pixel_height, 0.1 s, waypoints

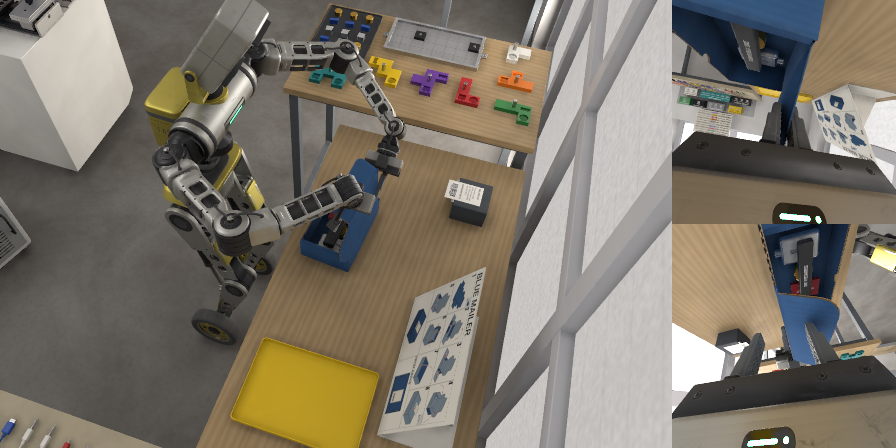R 91 1316 978, 17 88 44, -93 -1 36, 58. L 150 1429 1110, -31 53 -79, 93 -1 -38, 10. Base. Camera 1579, 2 82 57, 100 -3 0

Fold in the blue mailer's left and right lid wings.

R355209242501500500499 L373193150500499501490
